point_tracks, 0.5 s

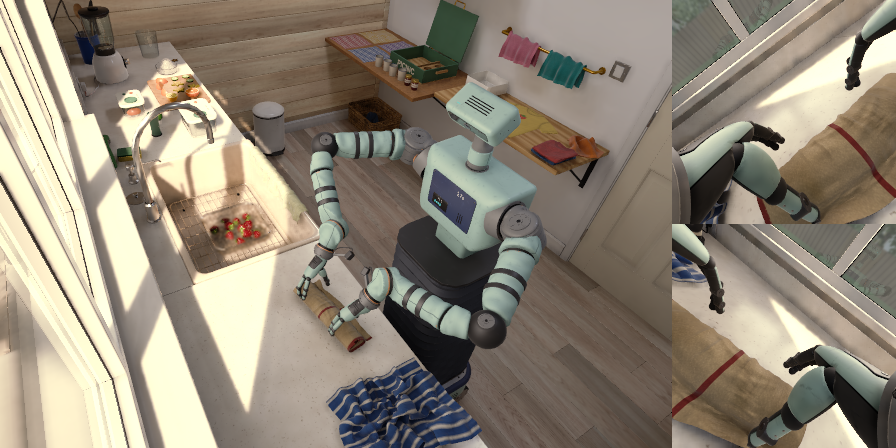R -65 208 1401, 6 84 55, -80 37 -48, 81, tips 13 -9 104, 17 87 105, 3 87 106. L 25 294 1314, -17 62 77, 80 -37 47, 81, tips 13 9 104, 18 -87 105, 3 -88 105. Base. Camera 2063, 6 -74 -67
0: (310.9, 258.9, 1.336)
1: (327.3, 282.1, 1.425)
2: (301.1, 296.1, 1.378)
3: (0.013, -0.009, 0.104)
4: (0.017, 0.087, 0.105)
5: (0.003, 0.087, 0.106)
10: (351.2, 302.8, 1.221)
11: (356.5, 314.2, 1.338)
12: (329.6, 330.4, 1.290)
13: (0.013, 0.009, 0.104)
14: (0.018, -0.087, 0.105)
15: (0.003, -0.088, 0.105)
base: (0.000, 0.000, 0.000)

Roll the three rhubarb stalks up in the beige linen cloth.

0: (310.4, 265.3, 1.354)
1: (326.6, 287.8, 1.443)
2: (300.7, 301.8, 1.396)
3: (0.013, -0.009, 0.103)
5: (0.003, 0.088, 0.106)
10: (350.2, 309.0, 1.240)
11: (355.4, 319.7, 1.356)
12: (328.9, 335.8, 1.309)
14: (0.018, -0.088, 0.105)
